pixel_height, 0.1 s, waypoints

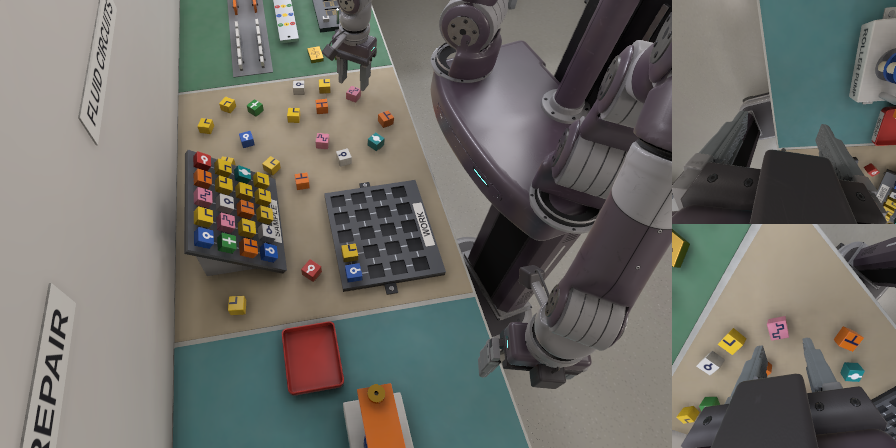R 27 797 939, 0 100 -1, 87 0 -49, 50. L 255 701 196, 0 100 1, -100 0 9, 94. Base. Camera 868, -2 84 54, 100 2 0

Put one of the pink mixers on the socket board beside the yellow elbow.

R353078059502502500500 L519368167 B500500500
